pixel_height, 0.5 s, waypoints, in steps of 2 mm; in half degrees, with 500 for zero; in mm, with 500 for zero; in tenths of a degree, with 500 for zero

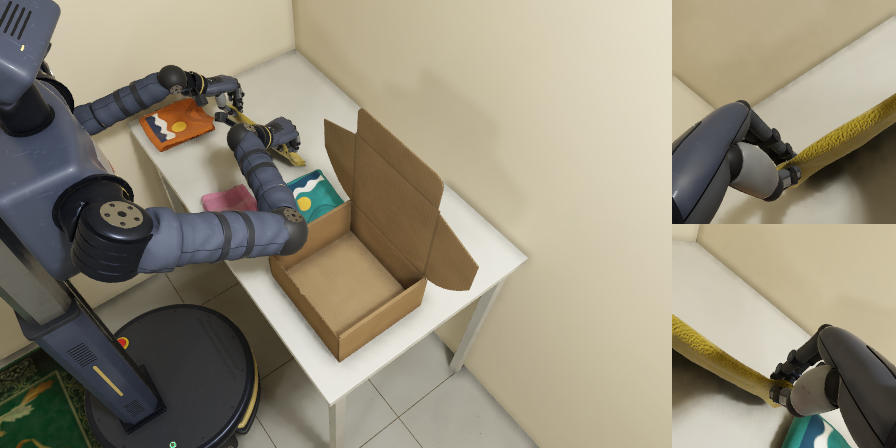R -145 1056 1030, 9 96 26, 63 -26 73, 1, tips 15 35 125, 21 52 126, 4 51 126, -13 47 122, -28 49 110. L -279 1057 1171, 26 96 8, -76 26 -60, 2, tips 16 -29 124, 20 -46 124, 4 -46 125, -12 -47 122, -27 -49 109. Base. Camera 1933, 0 81 59, 100 0 0

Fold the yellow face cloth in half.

R274154427500500500499t502514496i499492497m499497498l500500500 L231118427500500500498t500491498i500505499m500503499r500500500l500499501 B500500501
